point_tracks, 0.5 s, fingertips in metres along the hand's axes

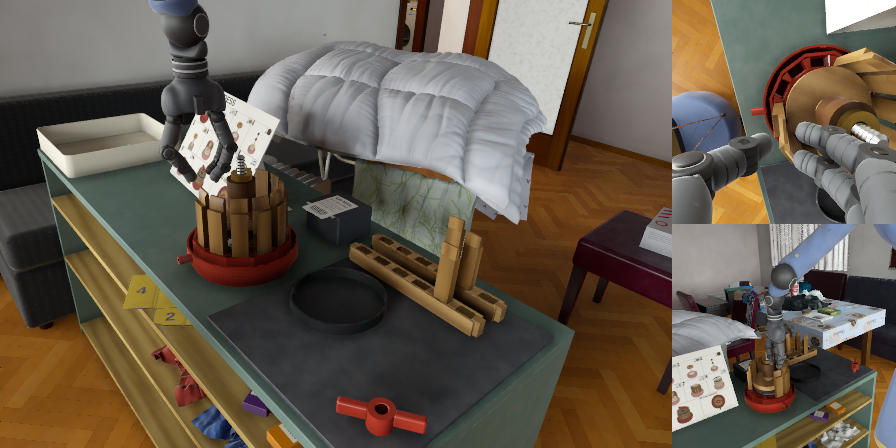R -257 -103 960, -3 87 49, 90 -20 40, 20, tips 0 -22 177, 15 21 178, -15 21 178. Base. Camera 600, 6 -88 -47
0: (193.8, 107.3, 0.901)
1: (190.1, 170.8, 0.952)
2: (211.3, 167.5, 0.968)
3 thumb: (0.000, -0.022, 0.177)
4 index: (0.015, 0.021, 0.178)
5 middle: (-0.015, 0.021, 0.178)
base: (0.000, 0.000, 0.000)

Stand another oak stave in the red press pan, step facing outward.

0: (220.5, 85.3, 0.878)
1: (214.6, 150.4, 0.933)
2: (237.0, 150.3, 0.937)
3 thumb: (0.000, -0.022, 0.176)
4 index: (0.015, 0.020, 0.178)
